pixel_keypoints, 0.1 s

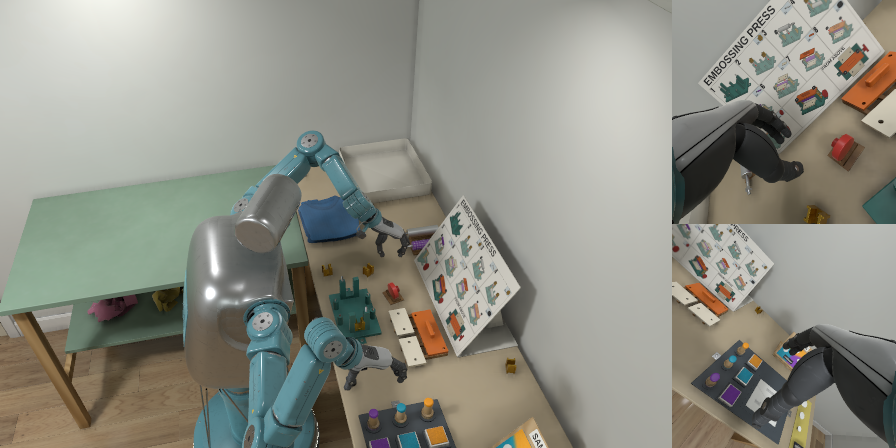R 84 349 1291, 3 76 65, 98 -16 14, 96, tips 15 -12 123, 24 105 124, 6 106 125. L 177 92 1857, 4 78 62, -99 9 -5, 41, tips 15 -19 124, 24 -75 125, 6 -75 125. Base. Camera 1423, -3 -76 -65

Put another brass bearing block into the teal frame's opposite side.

R537682500t500500500i499500500m500500500 L558491511550537509564532512t500501500i500500500m500500500 B500500500
